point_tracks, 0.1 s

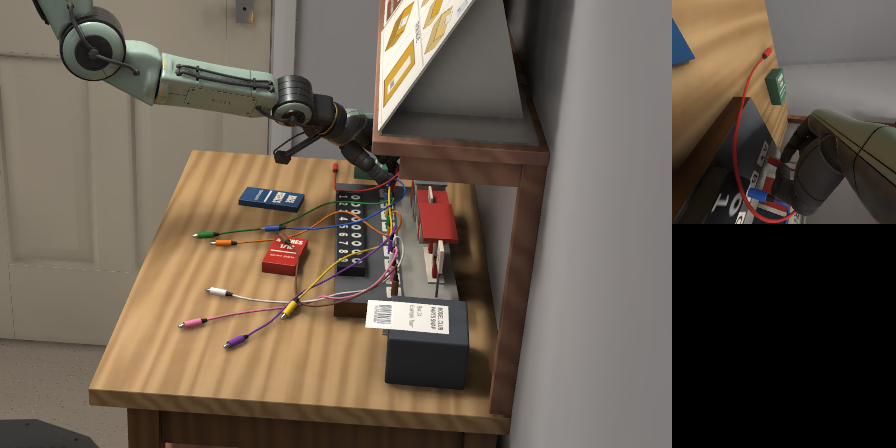R 111 -81 2021, 69 72 9, 31 -40 86, 0, tips 23 41 129, 25 64 132, 8 54 76, -14 52 67. Camera 866, 5 -90 -44
0: (350.4, 130.0, 2.010)
1: (395.0, 180.1, 2.012)
2: (397.9, 176.0, 2.029)
3: (0.023, 0.041, 0.129)
4: (0.025, 0.064, 0.132)
5: (0.008, 0.054, 0.076)
6: (-0.014, 0.052, 0.067)

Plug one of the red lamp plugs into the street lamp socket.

0: (349.3, 131.5, 2.011)
1: (393.7, 181.7, 2.013)
2: (396.7, 177.5, 2.031)
3: (0.024, 0.048, 0.126)
4: (0.026, 0.058, 0.128)
5: (0.008, 0.053, 0.076)
